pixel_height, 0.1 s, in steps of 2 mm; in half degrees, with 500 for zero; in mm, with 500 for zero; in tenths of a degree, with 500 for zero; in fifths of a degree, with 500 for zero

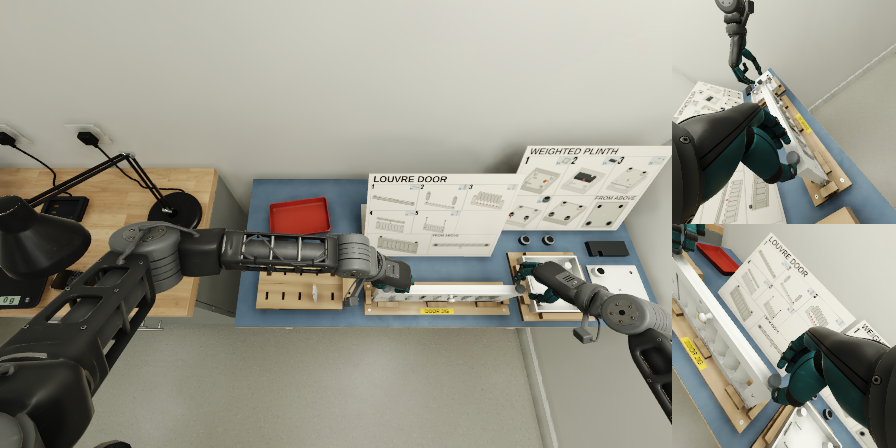R 483 741 141, 2 100 0, -39 1 92, 32, tips 14 24 124, 23 70 126, 7 71 125, -10 40 66. L 133 743 144, -1 100 1, -100 -1 6, 32, tips 15 -23 124, 24 -70 125, 7 -71 125, -10 -40 66. Base. Head 16 67. Camera 1733, 0 92 39, 100 0 0

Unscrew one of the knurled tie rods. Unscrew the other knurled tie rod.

R526286496501533501499t500500499i500501500m500500500r500500500 L388285495498534499499t500501500i500501500m500500500r500500500 B500500500
